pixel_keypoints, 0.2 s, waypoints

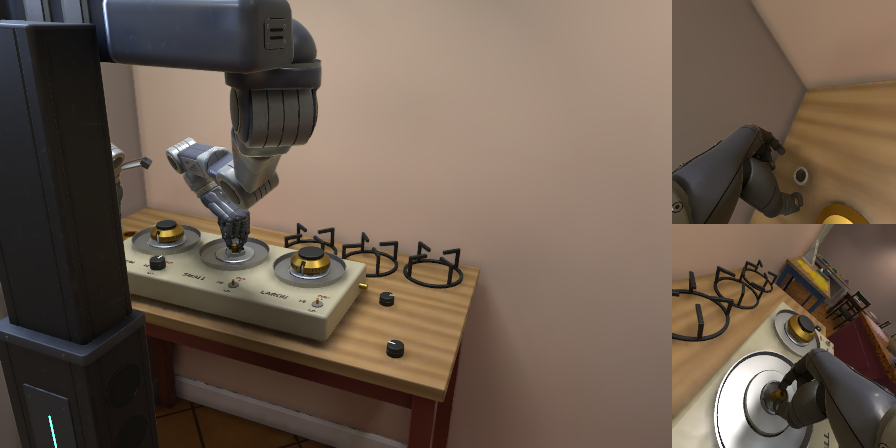R -247 45 1280, -3 92 38, 94 16 -31, 5, tips 14 33 124, 15 61 126, 7 45 62, -10 43 56, -22 42 51. L -649 -30 1550, -3 93 37, 49 34 -80, 39, tips 15 -9 124, 15 -84 126, 6 -44 74, -10 -40 66, -22 -40 59. Base. Camera 637, 3 -93 -37

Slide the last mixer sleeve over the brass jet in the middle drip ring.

R397452498392520498404523497t500497500i500502500m500500500r500499501l500500500 L276425500282488500279479500t500500500i500500500m500500500r500500499l500500499 B500500500
